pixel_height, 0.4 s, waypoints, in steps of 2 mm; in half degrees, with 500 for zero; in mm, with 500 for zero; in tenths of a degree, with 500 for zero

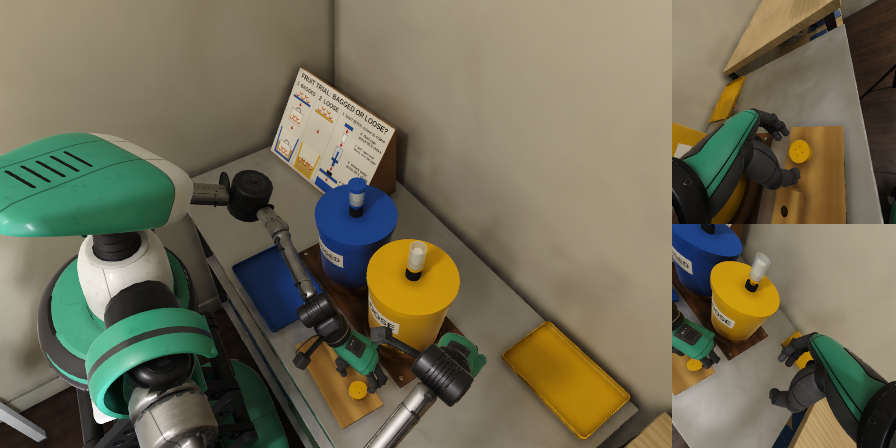R 177 813 360, -3 100 -3, 56 4 83, 44, tips 15 17 124, 24 76 125, 7 76 125, -10 40 66, -21 39 59. L 46 1059 459, 0 100 -1, -90 0 45, 53, tips 15 -12 124, 24 -81 125, 6 -81 125, -10 -40 66, -22 -39 60. Base. Camera 1898, 0 76 65, 100 0 0

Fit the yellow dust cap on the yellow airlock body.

R439373542t500501500i500500500m500499500r500500499l501500499 L358380418500500499501t500500500i500500500r500500500l500500500 B500500500
